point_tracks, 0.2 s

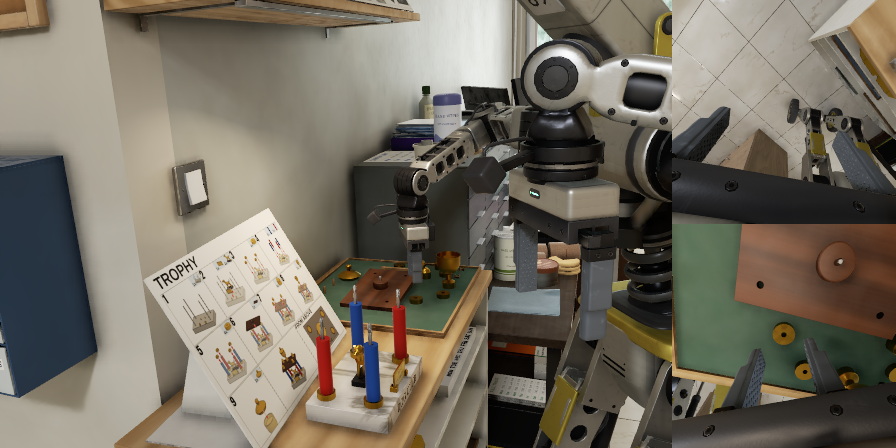R 176 110 1350, 7 97 25, -6 -25 97, 43. L 210 73 579, 6 97 25, -18 -24 96, 110. Base. Camera 535, -6 -97 -25
0: (411.9, 220.4, 1.320)
1: (416.6, 277.2, 1.320)
2: (411.3, 268.0, 1.380)
10: (558.9, 175.3, 0.549)
11: (523.1, 277.2, 0.641)
12: (595.1, 326.6, 0.517)
base: (0.000, 0.000, 0.000)

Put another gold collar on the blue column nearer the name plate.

0: (412.5, 225.6, 1.323)
1: (416.8, 282.4, 1.323)
2: (411.6, 273.0, 1.384)
10: (559.1, 175.2, 0.549)
11: (523.3, 277.1, 0.641)
12: (595.4, 326.4, 0.517)
